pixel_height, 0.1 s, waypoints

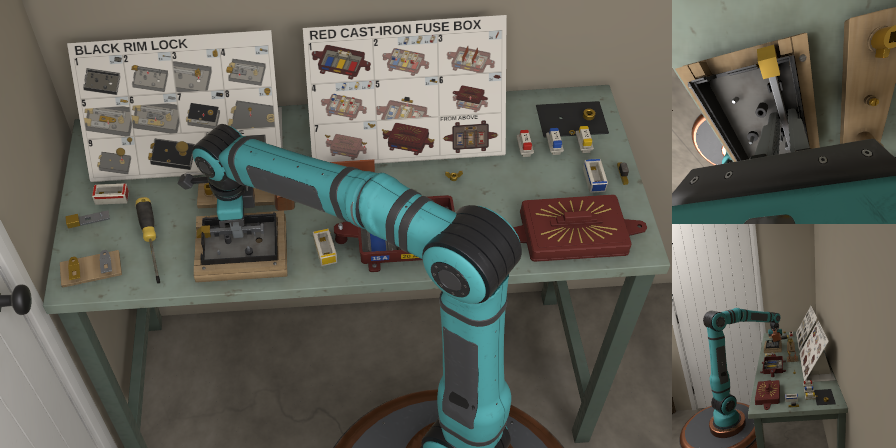R -257 1482 1168, 2 100 0, -6 0 100, 13. Camera 1521, -3 78 62, 100 4 0

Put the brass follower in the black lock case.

R236222055500500500500
